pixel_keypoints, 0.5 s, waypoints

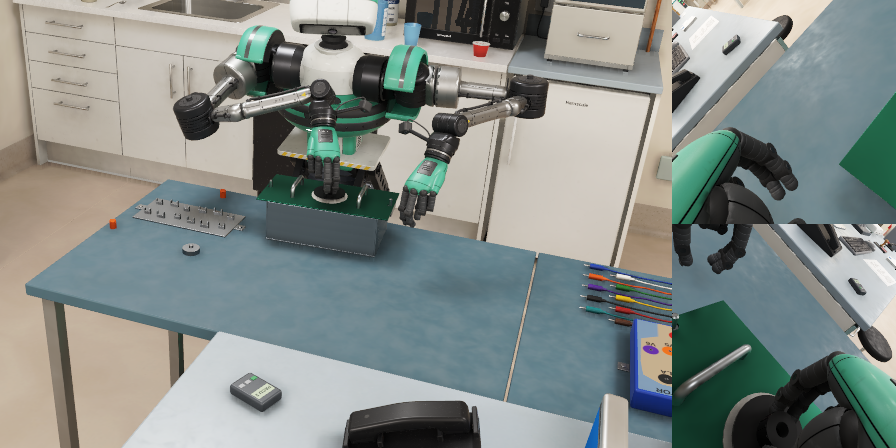R -14 -91 1899, -3 90 44, 7 44 -90, 23, tips 15 26 125, 23 64 126, 5 64 125, -10 43 56, -22 42 51. L 173 -14 1791, -6 90 44, 54 -35 77, 23, tips 15 -28 125, 24 -66 125, 6 -66 126, -10 -40 66, -22 -39 60. Base. Camera 1750, 6 -89 -45

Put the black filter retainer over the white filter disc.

R494371500493436502494449498t500497500i500503500m500503500r500499500l501500500 L581415500579485498572493501t500500500i500500501m500500500r500501499l500500500
